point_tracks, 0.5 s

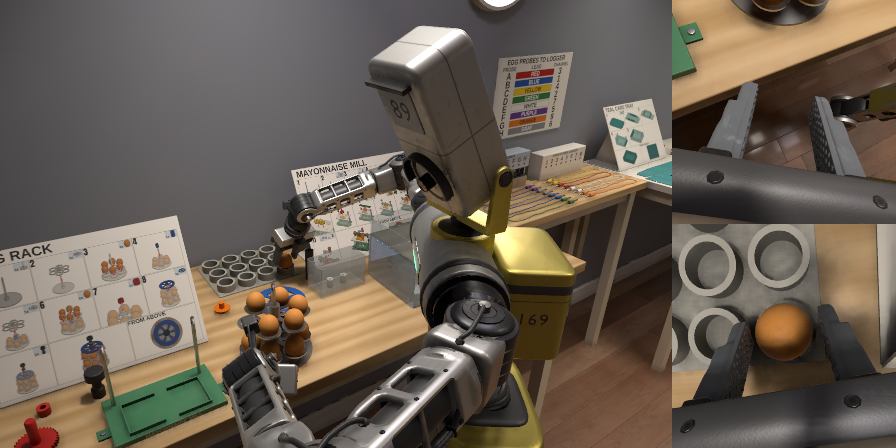R -145 95 1464, -29 65 70, 78 -25 57, 51. L -116 281 909, 2 33 94, 100 1 -3, 40. Base. Camera 1617, 0 -91 -41
0: (294.4, 229.2, 1.381)
1: (273.9, 259.9, 1.444)
2: (294.7, 252.7, 1.484)
10: (258.9, 378.0, 0.796)
11: (286.8, 381.6, 0.908)
12: (253.0, 380.8, 0.910)
base: (0.000, 0.000, 0.000)

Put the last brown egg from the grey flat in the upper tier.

0: (294.6, 231.3, 1.383)
1: (274.7, 261.6, 1.448)
2: (294.3, 254.8, 1.486)
